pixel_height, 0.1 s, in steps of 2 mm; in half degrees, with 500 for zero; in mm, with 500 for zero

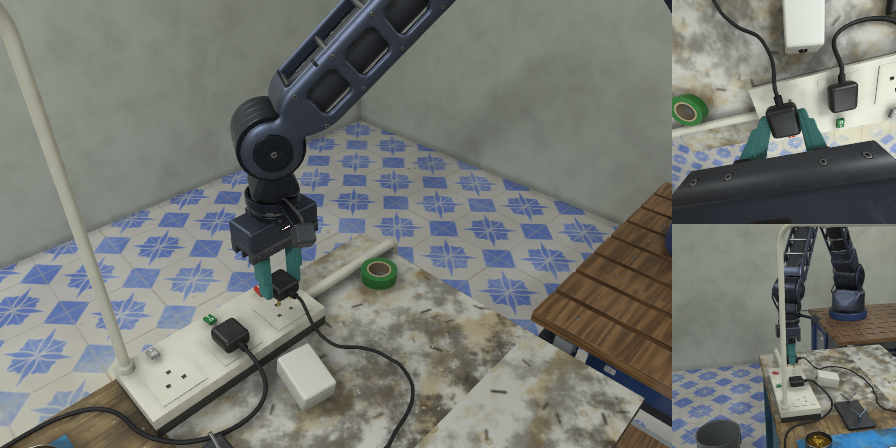R -81 493 567, 0 100 0, -72 0 -69, 39. Camera 1403, 0 57 82, 100 0 0

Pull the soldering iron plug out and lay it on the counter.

R282281455500500500490
